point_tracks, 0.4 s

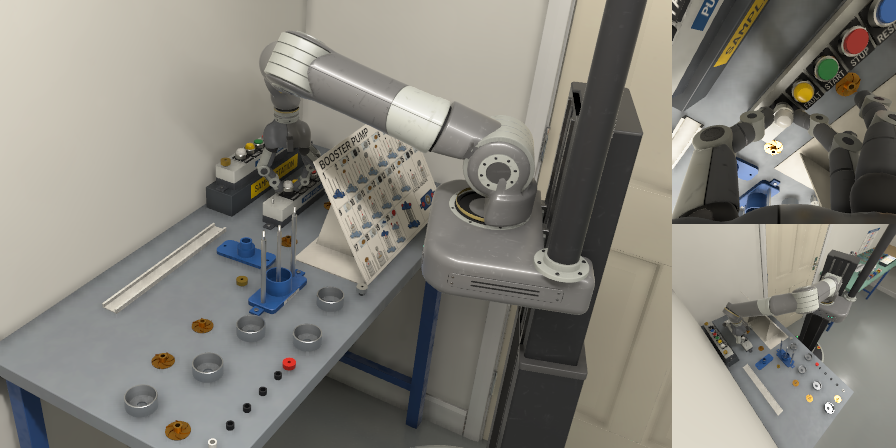R -117 -100 1962, -1 84 54, 98 -8 15, 21, tips 0 -24 175, 30 94 176, 0 20 177, -30 95 176. Base. Camera 1903, 6 -85 -53
0: (286.2, 138.4, 1.898)
1: (278.9, 183.1, 1.959)
2: (295.6, 181.8, 1.966)
3: (0.000, -0.024, 0.175)
4: (0.030, 0.094, 0.176)
5: (0.000, 0.020, 0.177)
6: (-0.030, 0.095, 0.176)
base: (0.000, 0.000, 0.000)

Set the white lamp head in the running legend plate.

0: (286.4, 142.8, 1.903)
1: (282.3, 186.9, 1.966)
2: (292.9, 186.1, 1.970)
3: (0.000, -0.002, 0.166)
4: (0.030, 0.095, 0.175)
5: (0.000, -0.013, 0.161)
